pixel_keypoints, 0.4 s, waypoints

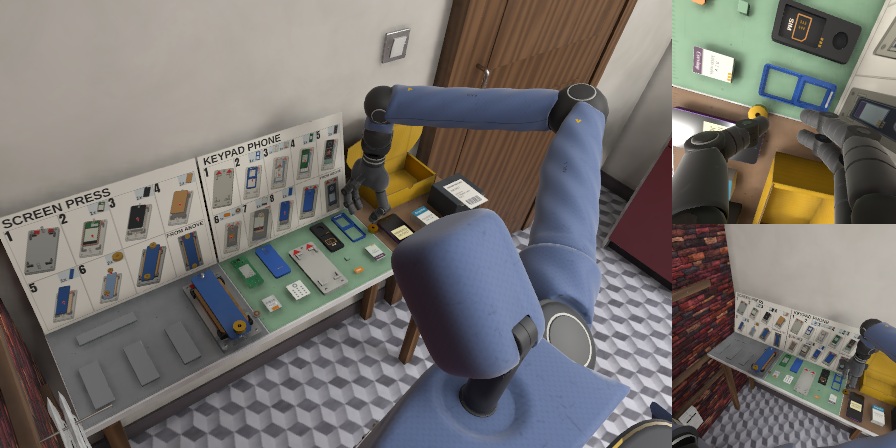R 81 -36 1518, -9 72 68, -75 -50 43, 38, tips 0 -31 176, 15 30 177, -15 29 178. Base. Camera 1057, 9 -72 -69

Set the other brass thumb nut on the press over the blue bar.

R536434497541483508518482486t500500500i500500500m500500500
